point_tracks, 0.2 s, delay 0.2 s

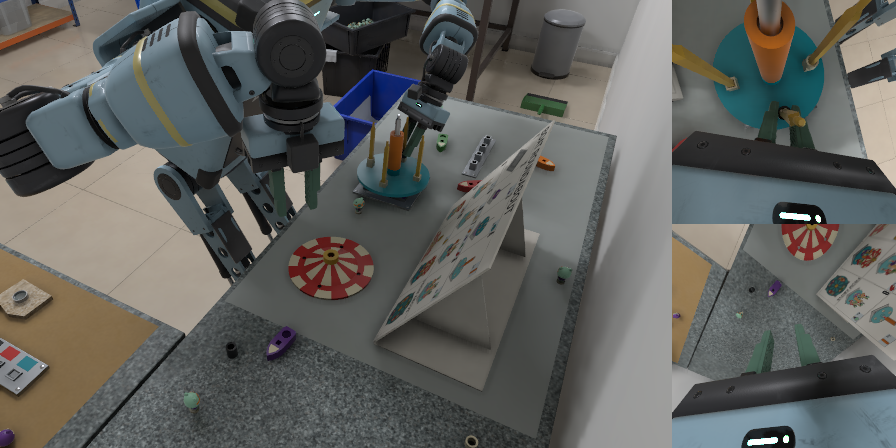R -51 -29 666, -2 75 67, 93 -24 29, 30. L 161 -177 1224, -40 84 36, -58 -54 62, 16. Base. Camera 1549, 0 -75 -66
0: (291.1, 117.9, 0.586)
1: (276.0, 204.9, 0.658)
2: (313.4, 196.0, 0.673)
10: (427.2, 100.6, 1.181)
11: (398.4, 144.4, 1.235)
12: (408.6, 151.3, 1.213)
base: (0.000, 0.000, 0.000)

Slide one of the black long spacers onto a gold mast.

0: (291.0, 118.0, 0.586)
1: (275.8, 205.0, 0.658)
2: (313.2, 196.1, 0.673)
10: (427.2, 100.6, 1.181)
11: (396.5, 143.0, 1.239)
12: (410.6, 152.7, 1.208)
